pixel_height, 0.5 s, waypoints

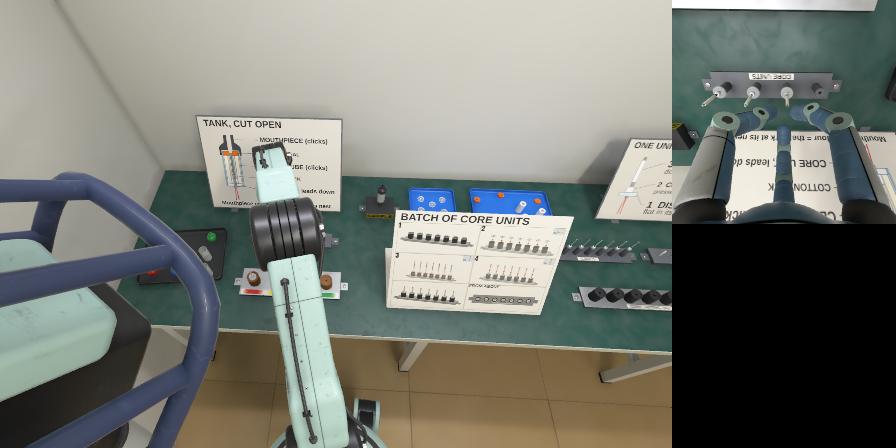R -163 886 589, 0 100 0, -84 0 54, 19, tips 0 -18 146, 15 9 146, -15 9 147. Base. Camera 996, -1 84 54, 100 2 0

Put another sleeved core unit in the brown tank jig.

R283221102500500500501t500500500i501500500m500500499 B500500500
